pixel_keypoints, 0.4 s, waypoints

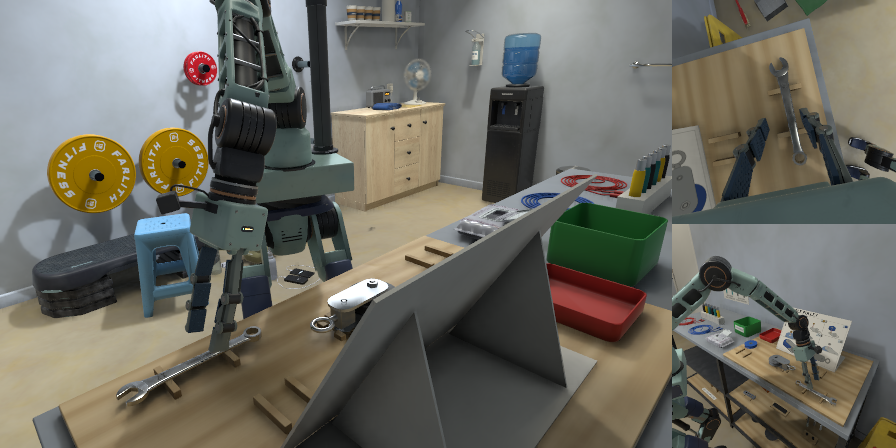R -180 144 611, -21 97 10, -70 -22 68, 56. Base. Camera 424, -4 -94 -35

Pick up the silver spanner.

R379572519374705529354678511 B500500500
